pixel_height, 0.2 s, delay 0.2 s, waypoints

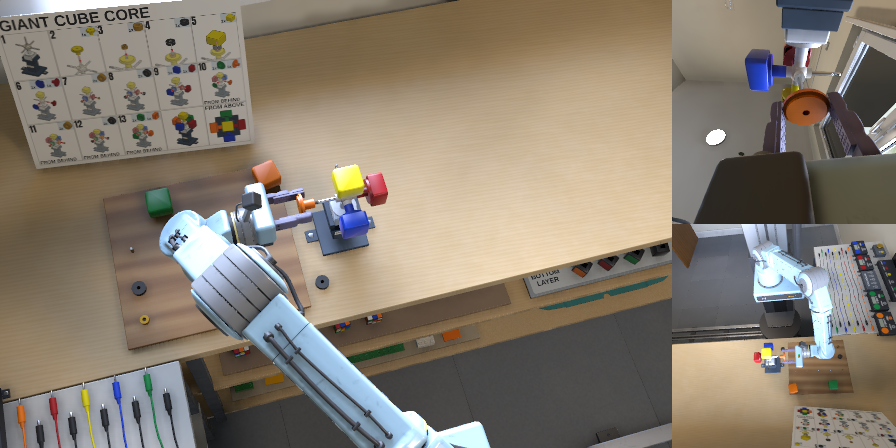R 17 1180 524, 97 -1 26, -25 27 93, 43. Base. Camera 1336, 6 92 40, 100 -6 0

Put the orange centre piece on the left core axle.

R307215157500495501486 B500500500
